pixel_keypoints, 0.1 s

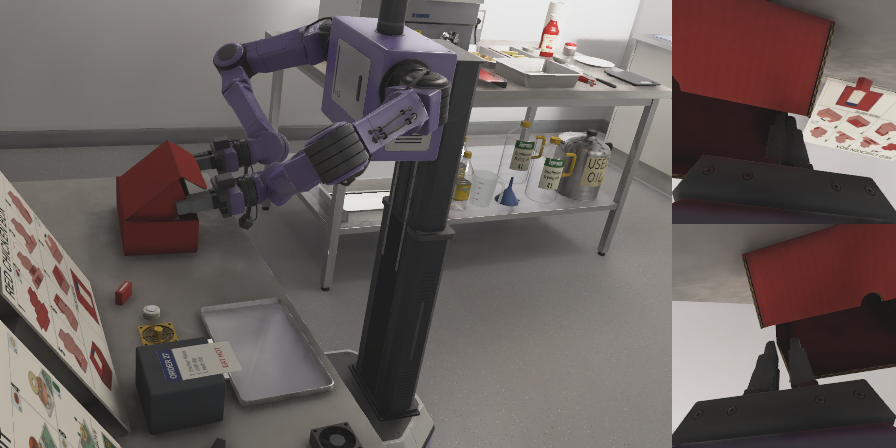R -355 -138 1646, -95 21 -22, 29 42 -86, 18. L -320 -37 1473, -94 23 -27, 35 49 -80, 2. Base. Camera 1603, 13 -89 -44

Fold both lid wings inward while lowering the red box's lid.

R406390510354400510356408511 L402453500347474502345470498 B500500500
